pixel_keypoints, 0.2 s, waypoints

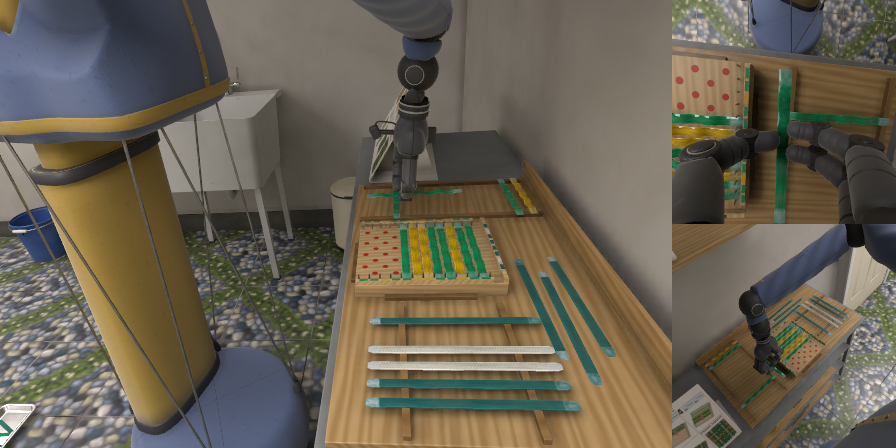R 150 -68 998, -2 84 54, 7 -54 84, 7, tips 0 -16 159, 15 13 160, -15 13 160. Base. Camera 499, -9 -88 -46

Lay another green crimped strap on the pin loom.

R568385475563463485566457477t500506497i500496498m500496498
